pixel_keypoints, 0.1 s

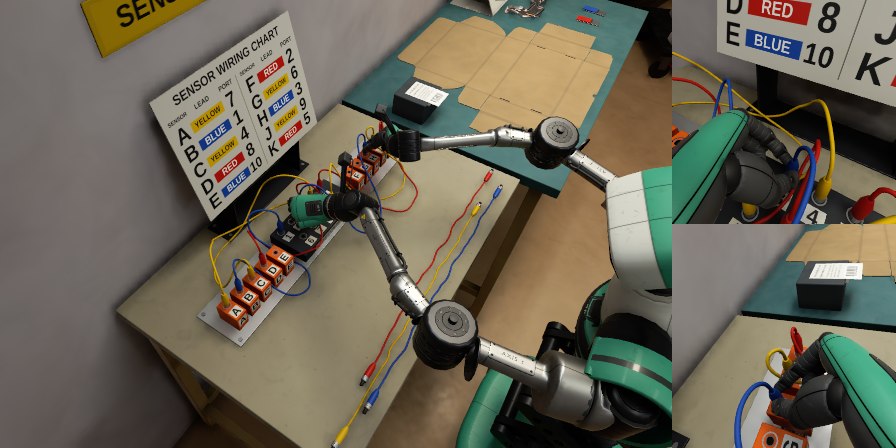R 88 -216 1284, -64 20 74, 51 -62 60, 0, tips 11 34 125, 16 55 126, 7 45 63, -10 43 56, -22 42 51. L -87 -50 1175, -19 -2 98, 98 -11 18, 0, tips 16 -37 124, 17 -58 125, 7 -45 63, -10 -42 56, -22 -42 51. Base. Camera 1805, 2 -63 -78

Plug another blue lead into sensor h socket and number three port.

R563359501529386499534377503t504496499i499510500m499500508r500498506l501498508 L471469501470468502459471500t499507500i499495500m500503508r500502508l500501506
